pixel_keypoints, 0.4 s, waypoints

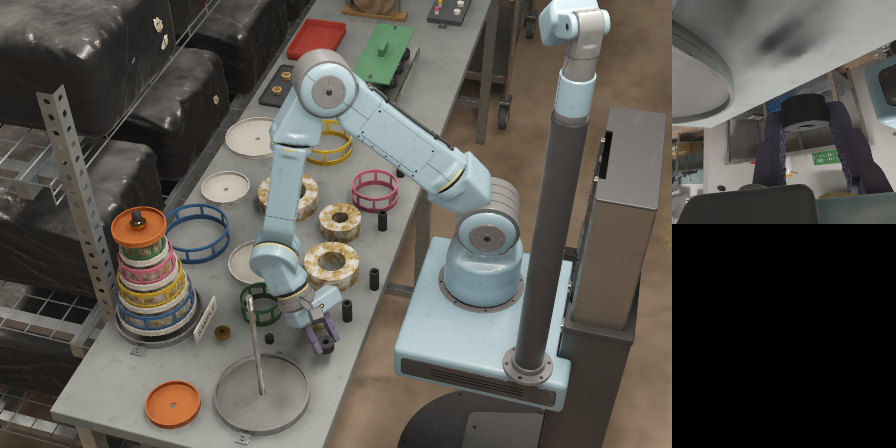R -32 225 1716, 40 88 24, 75 -47 47, 31. Base. Camera 1382, -3 -74 -68

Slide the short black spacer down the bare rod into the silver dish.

R436546459453645460471629456 B500500500
